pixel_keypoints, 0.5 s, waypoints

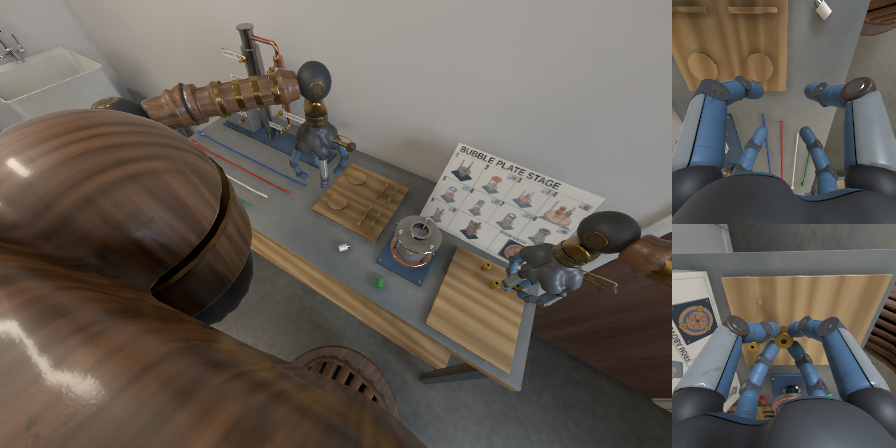R 518 176 698, 1 57 82, -98 16 -10, 23, tips 0 -21 177, 21 0 177, 0 21 177, -21 -1 178. L -50 -169 800, 0 57 82, 21 80 -56, 84, tips 0 52 179, 52 0 179, 0 -52 179, -52 0 179. Camera 1610, 0 -57 -82

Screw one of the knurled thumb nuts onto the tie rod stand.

R678513493654542498650553488t500507497i489499494m500489494r512500494 L481375502487440498481405505t500500500i500500500m500499500r500500500
